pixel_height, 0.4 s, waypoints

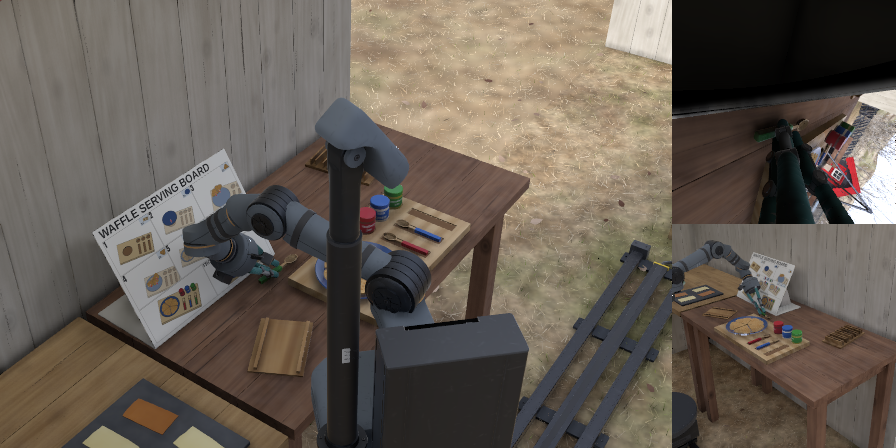R -154 1445 1711, 46 72 52, -42 -34 84, 16. Base. Camera 1468, 0 61 79, 100 0 0

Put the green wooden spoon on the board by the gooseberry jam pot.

R279240089507530525497 B500500500
